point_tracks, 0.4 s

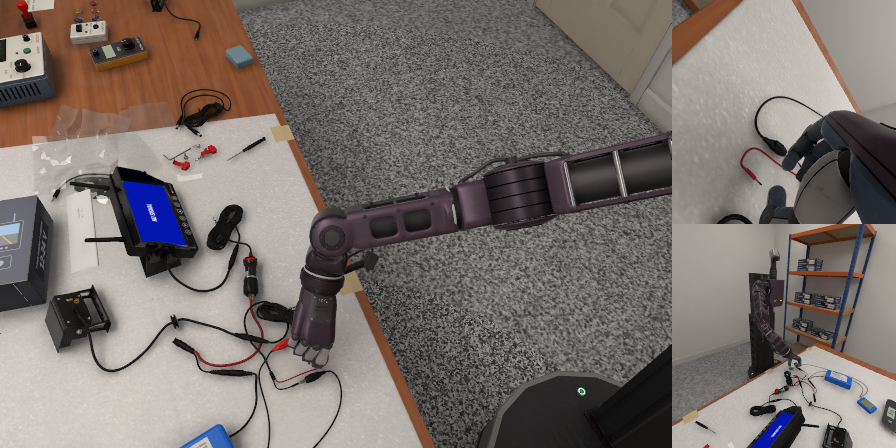R -43 195 860, -32 60 74, 8 79 -61, 8, tips 15 24 91, 15 54 92, 6 37 63, -8 34 55, -18 33 49. Camera 824, 2 -61 -79
0: (332.2, 310.4, 0.772)
1: (307.5, 338.5, 0.869)
2: (308.3, 355.2, 0.851)
3: (0.015, 0.024, 0.091)
4: (0.015, 0.054, 0.092)
5: (0.006, 0.037, 0.063)
6: (-0.008, 0.034, 0.055)
7: (-0.018, 0.033, 0.049)

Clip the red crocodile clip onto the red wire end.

0: (326.9, 310.1, 0.768)
1: (302.7, 338.0, 0.865)
2: (303.5, 355.4, 0.848)
4: (0.015, 0.055, 0.091)
